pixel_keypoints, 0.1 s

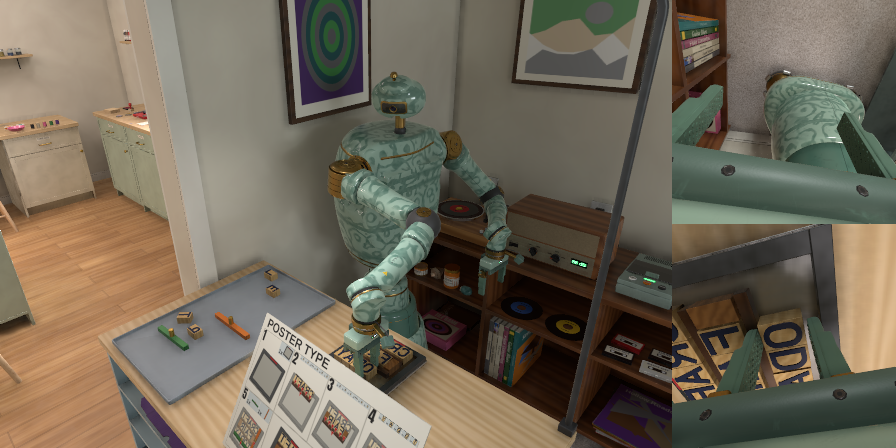R 77 350 1170, 4 90 43, -72 32 -62, 44. L 561 220 1715, 4 90 42, -76 30 -57, 110. Base. Camera 1711, -4 -90 -42

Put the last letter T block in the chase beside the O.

R530649498539698498521718498 L657546500 B500500500
